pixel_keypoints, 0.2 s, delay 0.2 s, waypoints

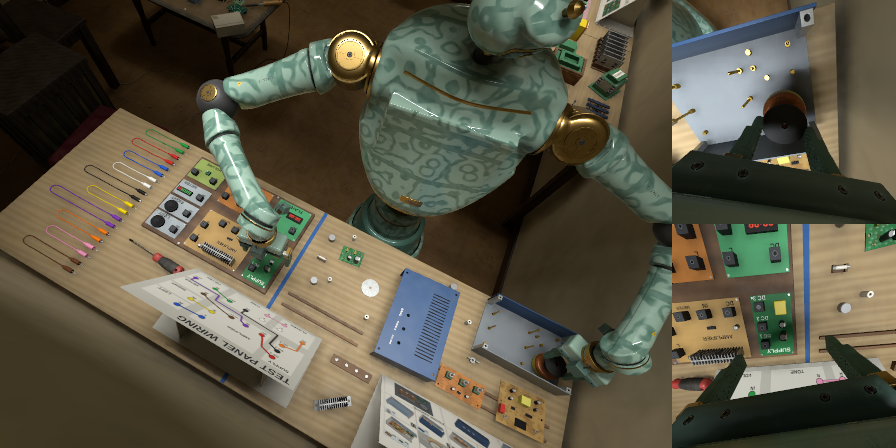R -185 81 953, -9 45 89, 94 34 -7, 110. L 589 376 944, -15 48 86, 60 74 -31, 55. Base. Camera 1034, 10 -44 -89

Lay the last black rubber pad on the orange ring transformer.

R426516500 L752699508727726509708694506 B500500500
